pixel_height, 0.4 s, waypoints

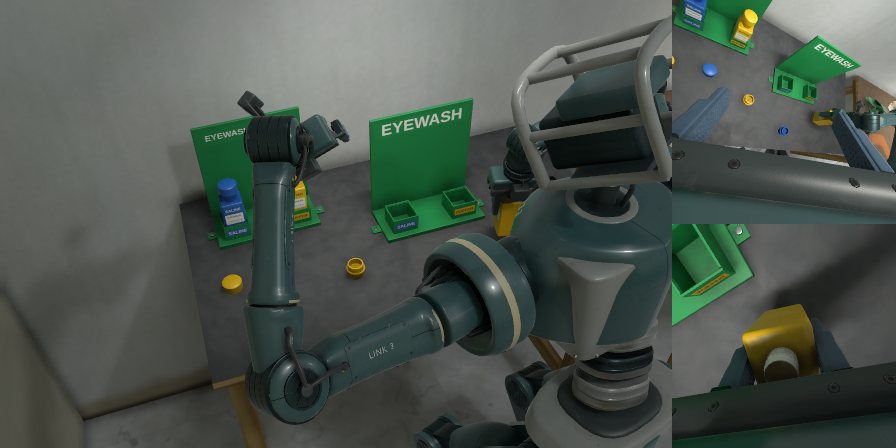R 335 906 1051, 0 98 20, 100 -1 2, 51. L -73 559 799, 14 64 75, 88 -42 20, 110. Base. Camera 997, -4 66 75, 100 6 0

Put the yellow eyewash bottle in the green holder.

R495187124500426501494 L310154438 B500500500
